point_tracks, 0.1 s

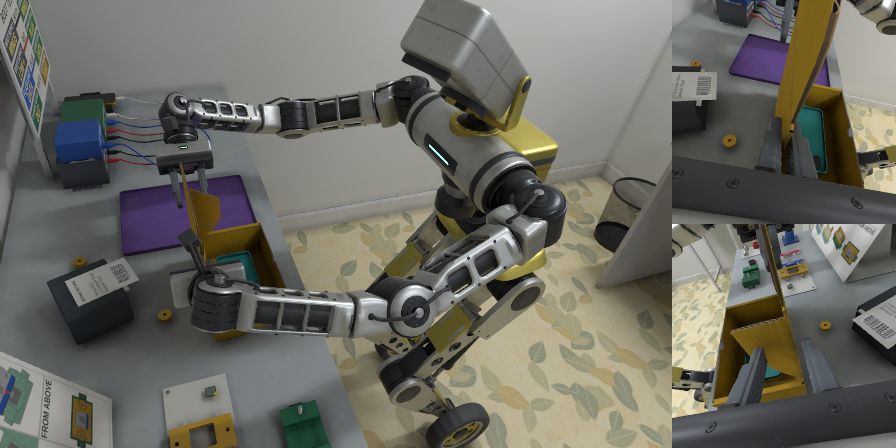R -292 -49 1011, 25 93 -28, -94 16 -28, 40. L -231 76 874, -32 -17 93, 94 -16 29, 7. Base. Camera 817, 7 -75 -66
0: (181.9, 146.4, 1.044)
1: (206.3, 196.5, 1.019)
2: (176.2, 201.0, 1.002)
10: (209.3, 286.3, 0.762)
11: (211.3, 264.8, 0.878)
12: (195.6, 267.7, 0.870)
base: (0.000, 0.000, 0.000)

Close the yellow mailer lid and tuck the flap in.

0: (185.2, 132.0, 1.063)
1: (205.2, 182.5, 1.037)
2: (178.0, 185.4, 1.024)
10: (216.5, 285.9, 0.767)
11: (213.1, 265.5, 0.881)
12: (201.5, 267.0, 0.874)
